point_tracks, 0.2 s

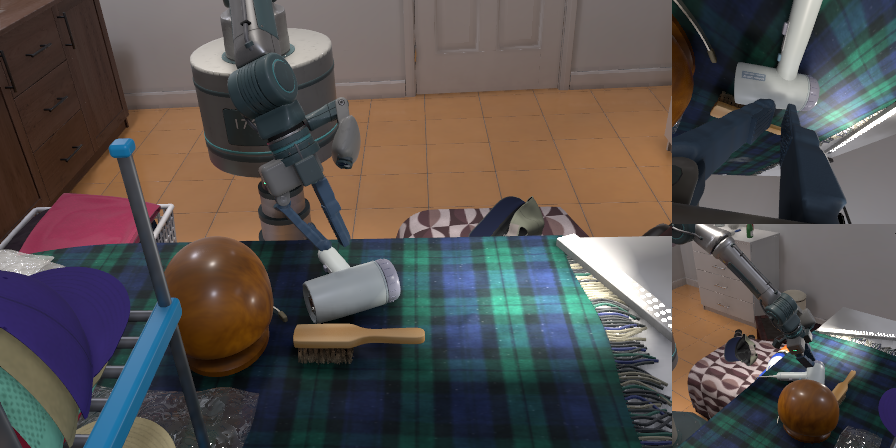R 3 23 1011, 43 88 22, 88 -46 14, 13. Camera 1446, -8 -85 -52
0: (302.0, 166.4, 0.985)
1: (327.6, 243.3, 1.009)
2: (347.0, 233.0, 1.014)

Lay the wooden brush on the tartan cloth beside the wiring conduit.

0: (308.7, 168.0, 0.971)
1: (328.9, 247.9, 0.996)
2: (351.1, 236.0, 1.007)
